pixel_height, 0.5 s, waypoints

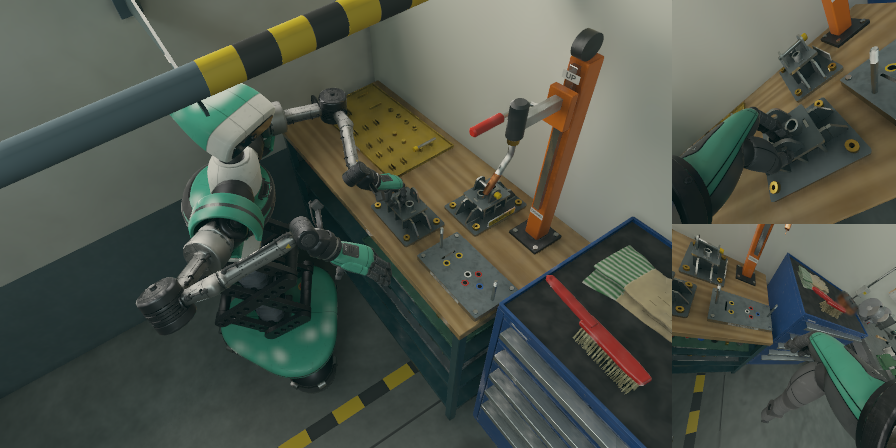R -77 939 631, 0 100 0, 100 0 -1, 96, tips 15 -12 123, 21 106 124, 4 106 125, -13 107 122, -28 104 102. L 29 1127 1021, 7 100 1, -88 6 -47, 5, tips 15 -38 125, 24 -57 126, 6 -57 125, -10 -42 56, -23 -41 51. Base. Camera 1217, -11 76 64, 99 15 0

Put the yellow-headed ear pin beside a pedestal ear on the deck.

R361273278 L395202095500500500507t500505500i500497500m500497500r500501503l501501503 B500500500
